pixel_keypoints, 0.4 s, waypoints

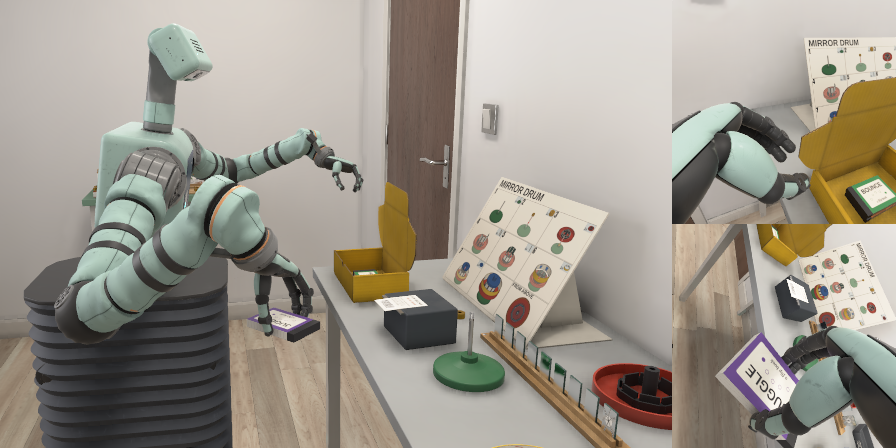R -75 138 852, 10 98 16, 59 -19 79, 53, tips 13 7 105, 17 72 105, 4 72 105. L 35 -104 1643, 12 83 -55, -99 4 -17, 24, tips 13 -21 104, 18 -58 105, 3 -58 105. Base. Camera 515, 0 -97 -24

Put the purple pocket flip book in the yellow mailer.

R482506592475625601501611576t503534492i499478496m500487498 L506394500t500500500i500500500 B500500500
